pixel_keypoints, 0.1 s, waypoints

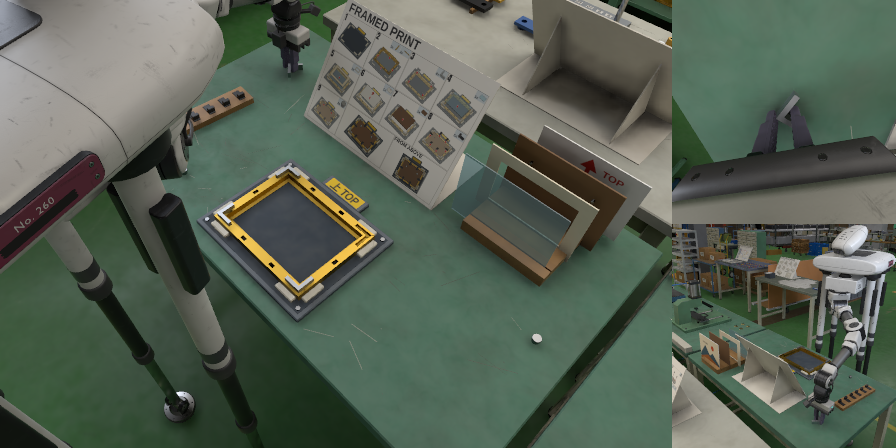R -124 -433 1472, -1 62 79, 76 51 -39, 19. Base. Camera 931, 1 -61 -80

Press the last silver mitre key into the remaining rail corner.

R446205470447263471451269474 B499500500
